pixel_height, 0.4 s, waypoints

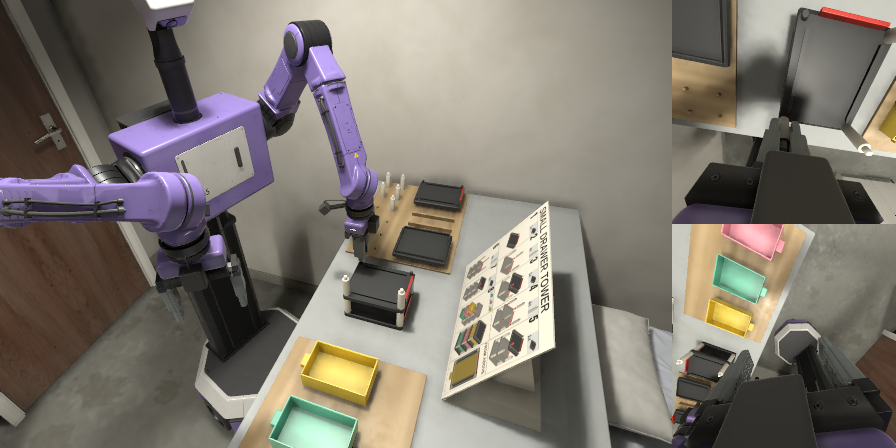R -243 494 432, 0 100 0, -97 0 -24, 94. L 20 692 764, 1 100 0, -37 0 -93, 16. Base. Camera 821, -4 62 79, 100 7 0

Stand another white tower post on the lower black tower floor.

R210302328 L360252121500500500484 B500500500
